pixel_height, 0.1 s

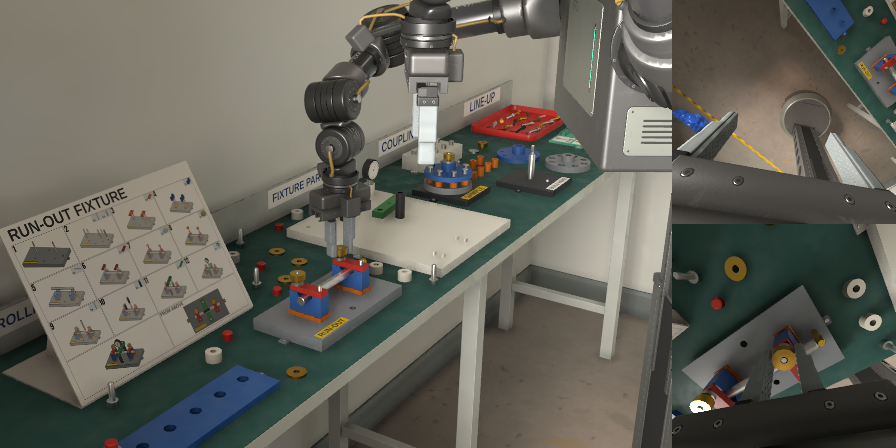R 6 701 1655, 0 100 0, 82 0 57, 27. L 110 339 1150, 0 100 0, 2 0 100, 110. Base. Camera 781, 0 37 93, 100 0 0

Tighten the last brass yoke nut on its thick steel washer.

R339247081500558500494 L423139442500500500500 B500500500
